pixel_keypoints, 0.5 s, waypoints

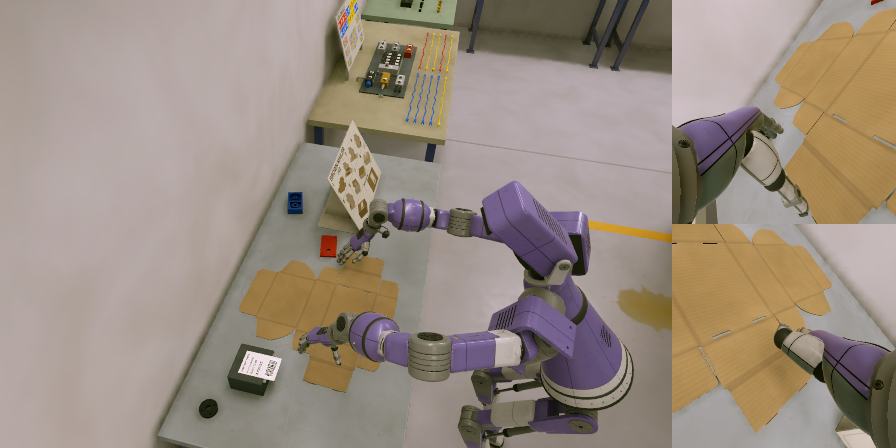R 117 125 1821, 32 63 70, -93 33 13, 42, tips 56 91 69, 26 144 97, 4 153 102, -17 145 98. L -43 399 1481, -3 83 56, 85 31 -42, 96, tips 15 12 123, 21 -106 124, 4 -106 125, -12 -107 122. Base. Camera 2202, 2 -71 -71

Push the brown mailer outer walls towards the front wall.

R521518499537544500522551499t501500499 L481661527497713526467690525 B500500500
